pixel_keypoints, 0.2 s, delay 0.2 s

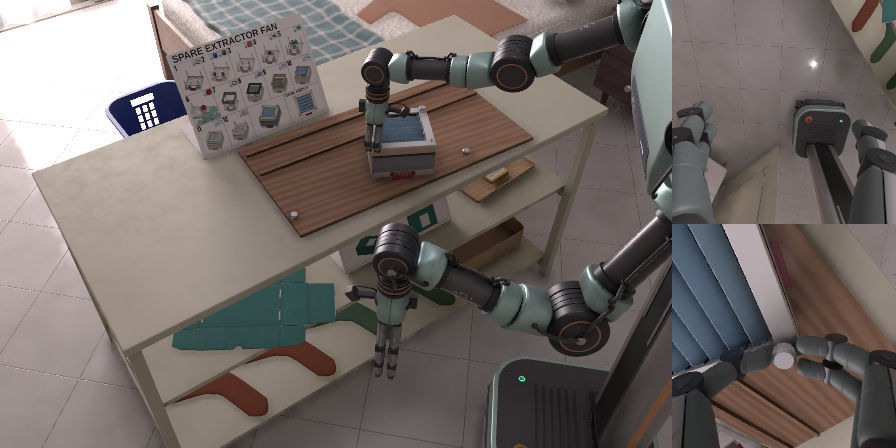R 105 -210 1739, 2 70 72, -22 70 -68, 21, tips 0 -20 129, 12 18 131, -12 18 131. L 101 208 1224, 2 70 71, 20 -70 68, 126, tips 0 75 145, 12 -74 147, -12 -74 147. Base. Camera 1214, -2 -70 -71

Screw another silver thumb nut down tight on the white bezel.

R540324500535374497542384502t500504500i500496500m500496500 L556606500 B500500500
